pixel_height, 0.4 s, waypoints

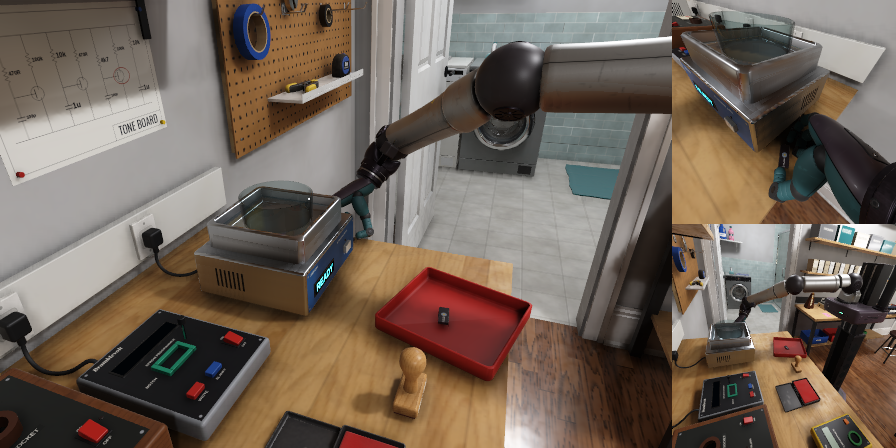R 11 435 772, 3 86 -50, -100 0 -5, 26, tips 16 18 106, 16 76 108, 6 43 74, -10 40 66, -21 39 59. Camera 438, -1 45 89, 100 2 0

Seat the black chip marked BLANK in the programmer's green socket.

R344242003500500500494t501504500i501495500m500500500r500500500l499500499
